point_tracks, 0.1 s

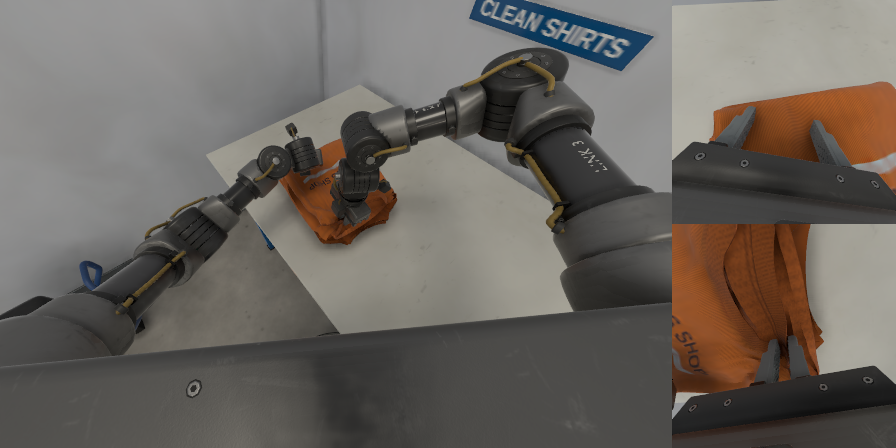R 25 -17 673, -9 40 91, 53 80 -29, 14. L -108 -204 791, -12 -17 98, 98 -15 10, 77. Base. Head -5 58. Camera 644, 0 -53 -85
0: (350.4, 195.9, 0.563)
1: (340.8, 212.4, 0.678)
2: (347.2, 221.7, 0.668)
10: (302.1, 158.4, 0.674)
11: (316.9, 160.1, 0.796)
12: (288.1, 163.8, 0.786)
base: (0.000, 0.000, 0.000)
head: (-0.088, 1.013)

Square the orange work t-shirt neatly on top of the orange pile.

0: (349.6, 195.0, 0.565)
1: (340.4, 212.0, 0.679)
2: (346.2, 220.6, 0.670)
10: (302.0, 158.8, 0.675)
11: (316.9, 160.6, 0.797)
12: (288.2, 164.3, 0.788)
